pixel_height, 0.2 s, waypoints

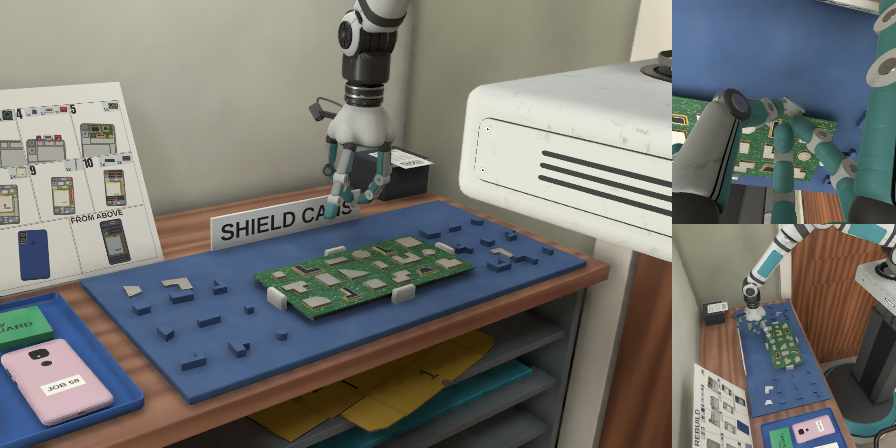R 53 377 1118, 0 100 0, 99 0 -11, 11, tips 0 -14 145, 99 -32 140, 7 13 147, -7 9 143, -101 -33 139. Base. Camera 474, 2 36 93, 100 -5 0

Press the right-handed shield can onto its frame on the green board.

R356199098499453500489t500505498i497501502m498494497r500501500l500500500 B500500500
